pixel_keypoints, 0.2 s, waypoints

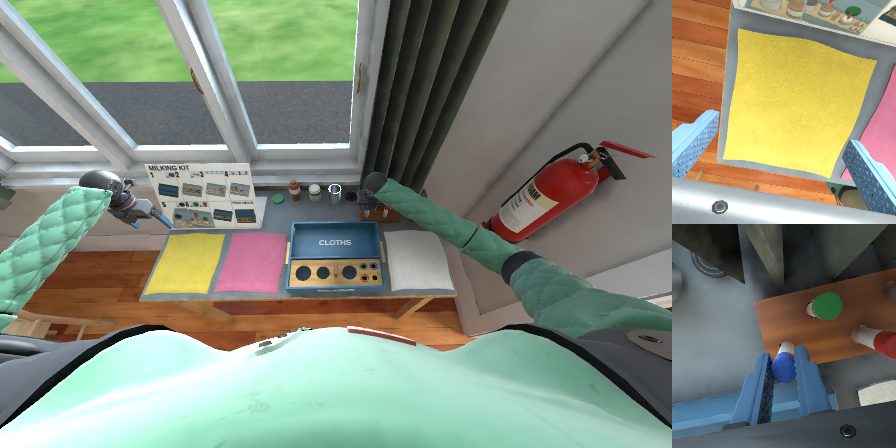R 143 -76 998, 0 30 95, 100 -1 1, 19. L -663 3 811, 0 54 84, 100 0 0, 110. Base. Head 0 57. Camera 901, 0 -54 -84

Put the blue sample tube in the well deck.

R535453489528471490534471490 L292470500335500500300500500 B500500500 E500500
